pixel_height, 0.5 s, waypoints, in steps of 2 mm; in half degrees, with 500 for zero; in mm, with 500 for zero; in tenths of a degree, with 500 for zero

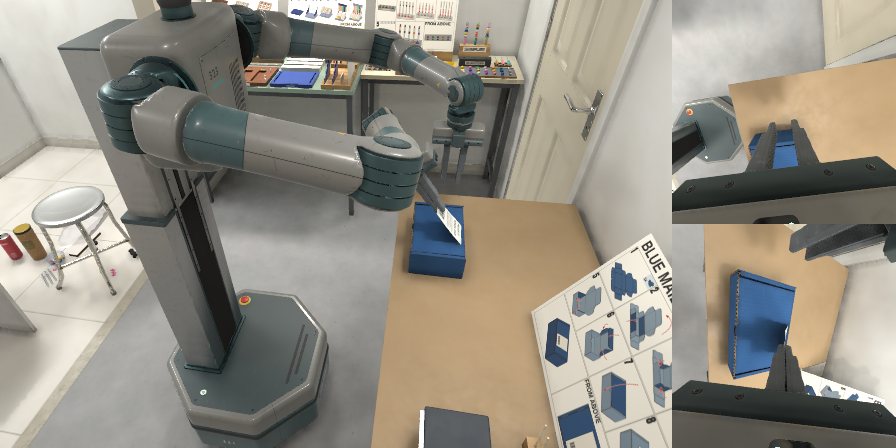R 234 655 848, 58 81 -11, 79 -59 -16, 0. L 302 684 1021, 0 100 0, 98 0 -19, 27. Base. Camera 1590, -2 64 77, 100 4 0

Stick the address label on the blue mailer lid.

R427217449 L450177453500500500500 B500500500
